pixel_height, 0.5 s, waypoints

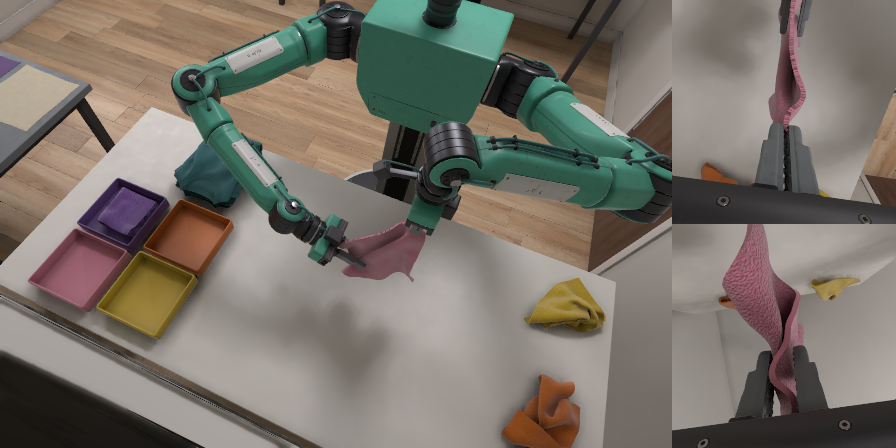R 98 870 407, 86 38 -35, 38 -1 93, 17. L 180 647 373, -1 100 0, 40 0 92, 3. Base. Camera 1049, 3 86 50, 100 -4 0

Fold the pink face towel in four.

R359257182500500500500 L417226403500500500501
